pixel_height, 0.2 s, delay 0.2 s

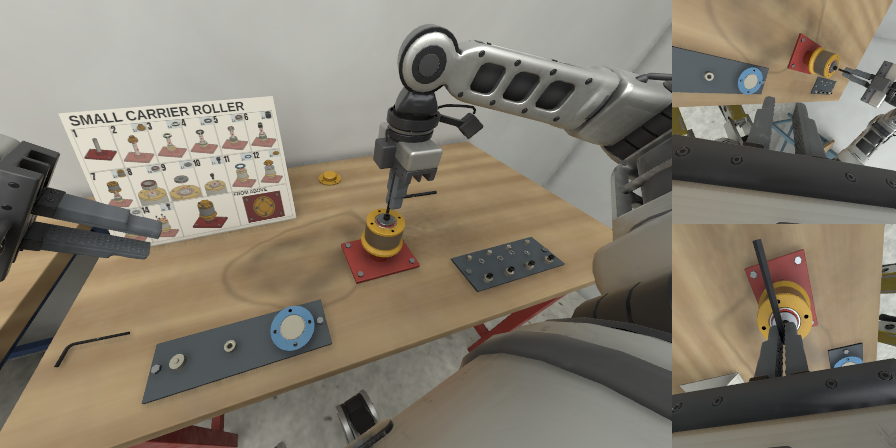R 106 254 323, 1 100 0, 23 0 -97, 5. L -210 180 162, 63 71 32, 63 -71 32, 22. Base. Camera 420, 0 70 72, 100 0 0

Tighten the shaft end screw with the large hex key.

R391197165500417500495 L140237240500500500500 B500500500
